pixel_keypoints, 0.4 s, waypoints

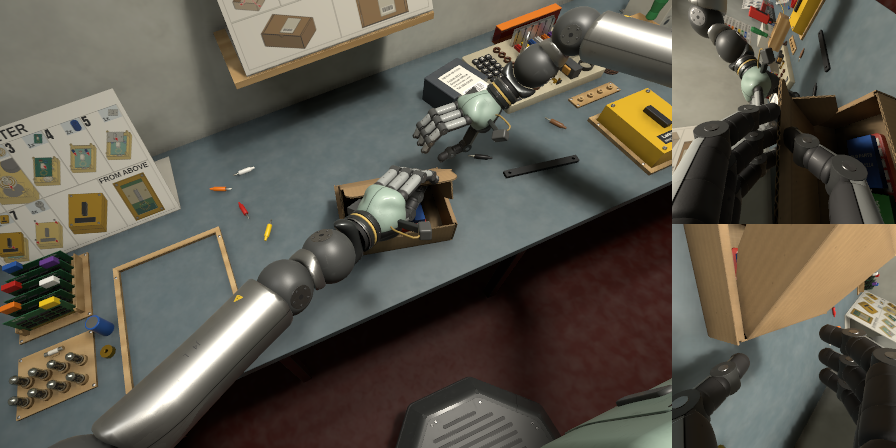R 210 -162 819, -69 56 47, -68 -28 -67, 64, tips 0 -42 145, 23 40 147, 0 40 147, -23 41 147. L 146 -68 671, 67 -49 55, 11 81 58, 0, tips 0 7 145, 23 -12 147, 0 -8 146, -23 -4 145. Base. Camera 763, -11 -51 -85

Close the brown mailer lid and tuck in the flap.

R610343544577412534555385530t500500500m500501500r500500500 L542511527581454511582442505t500482490i500518491m500513494r500505497 B500500500
